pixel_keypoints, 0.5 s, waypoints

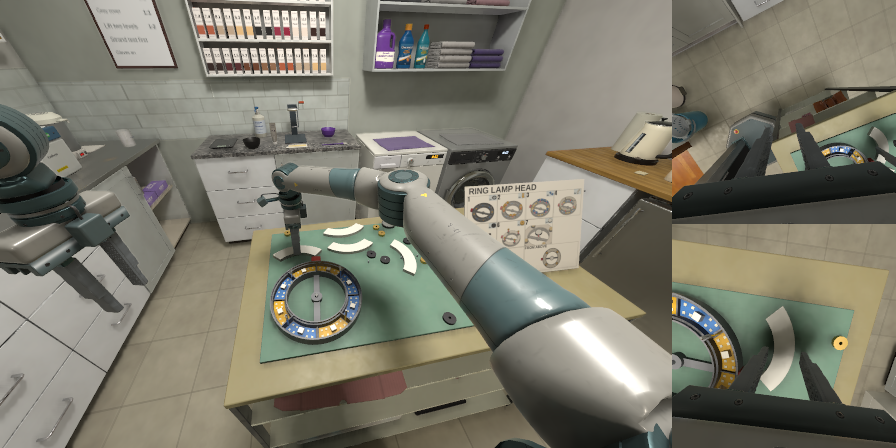R -140 74 800, 0 80 59, -17 -59 79, 58. L -369 119 393, 0 80 60, 9 -60 80, 44. Base. Camera 1421, 0 -80 -60

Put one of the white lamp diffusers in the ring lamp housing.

R456493512461544512460523511 L243522501 B500500500
